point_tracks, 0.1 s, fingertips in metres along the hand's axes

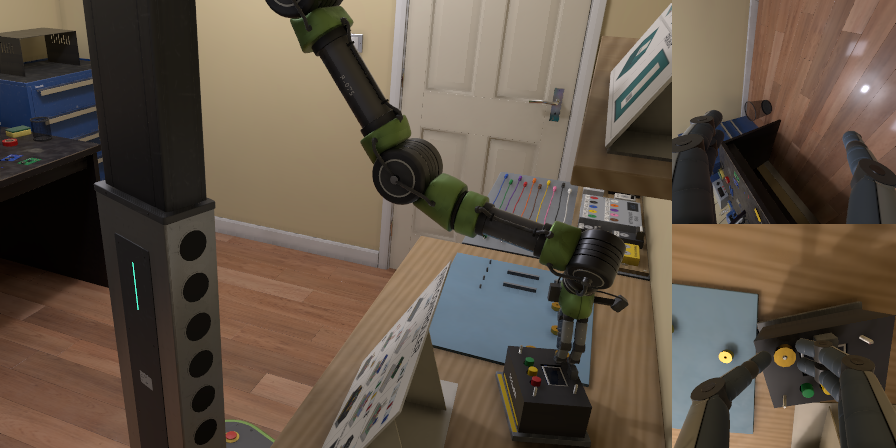R 421 232 1144, -3 91 41, -18 40 -90, 27, tips 0 -23 146, 12 21 147, -12 22 146. L -636 -127 1952, 3 40 92, -14 91 -39, 126, tips 0 75 145, 12 -74 147, -12 -74 147. Base. Camera 1620, 3 -91 -41
0: (575.3, 292.4, 1.095)
1: (561.1, 341.5, 1.165)
2: (564.8, 356.2, 1.123)
3 thumb: (0.000, -0.023, 0.146)
4 index: (0.012, 0.021, 0.147)
5 middle: (-0.012, 0.022, 0.146)
10: (120.1, 164.2, 1.842)
11: (127.0, 203.5, 1.923)
12: (139.3, 162.5, 1.980)
13 thumb: (0.000, 0.075, 0.145)
14 index: (0.012, -0.074, 0.147)
15 middle: (-0.012, -0.074, 0.147)
base: (0.000, 0.000, 0.000)

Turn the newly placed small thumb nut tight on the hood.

0: (574.6, 293.4, 1.098)
1: (558.1, 343.7, 1.164)
2: (566.4, 355.6, 1.130)
3 thumb: (0.000, -0.018, 0.146)
4 index: (0.012, 0.017, 0.147)
5 middle: (-0.012, 0.017, 0.146)
10: (120.2, 164.2, 1.842)
11: (127.0, 203.5, 1.923)
12: (139.3, 162.5, 1.980)
